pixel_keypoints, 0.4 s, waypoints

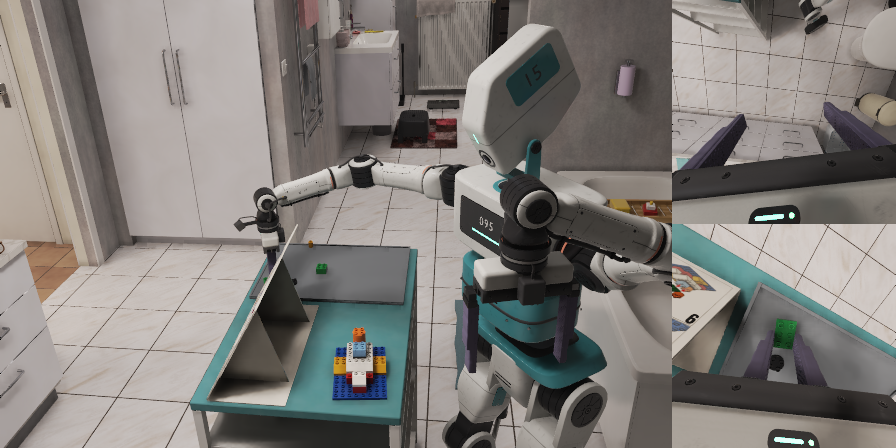R -190 163 1935, 5 90 44, -18 -42 89, 31. L 273 202 961, 6 90 44, 99 -10 7, 128. Base. Camera 1016, -6 -90 -44

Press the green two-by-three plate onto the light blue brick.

R482499484485554492485550478 L683596500 B500500500
